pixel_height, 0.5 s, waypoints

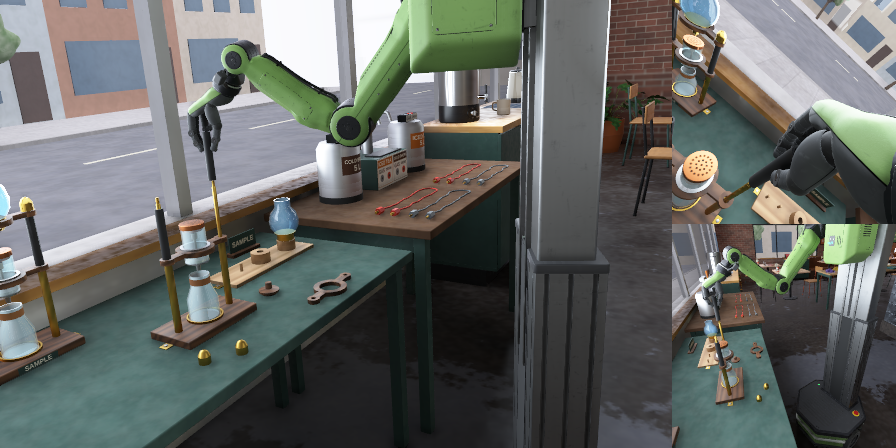R -313 175 1336, -2 100 4, -92 -3 40, 12, tips 15 32 124, 23 61 125, 6 58 125, -10 42 59. Base. Camera 595, -2 28 96, 100 7 0

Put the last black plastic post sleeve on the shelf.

R212178341500498500488t500506499i500498500m501497499r500500500 B500500500
